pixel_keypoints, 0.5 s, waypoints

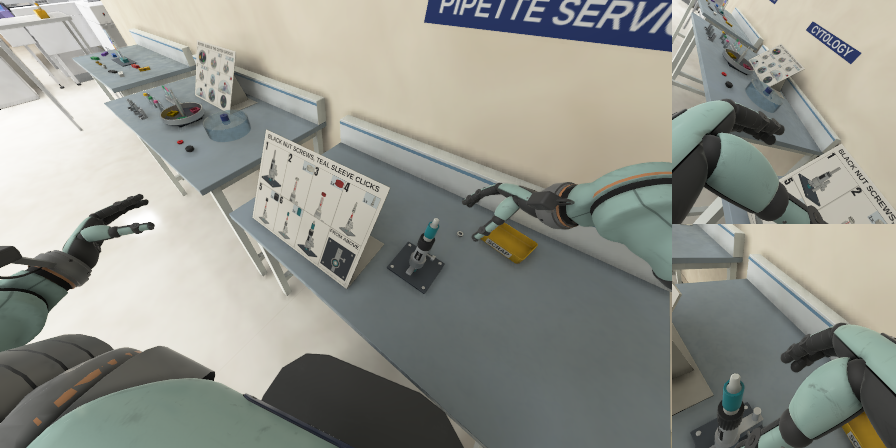R 266 -13 438, -45 50 74, 19 -76 62, 77, tips 13 -5 104, 18 83 105, 3 85 105. L -352 -21 413, 77 -45 46, 64 52 -56, 81, tips 13 10 103, 18 -89 104, 3 -89 105. Base. Camera 624, -3 -64 -77

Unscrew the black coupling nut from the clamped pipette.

R685464549617522594627485543t500513500i500490500m500490500 L219529500312503500303462500 B500500500
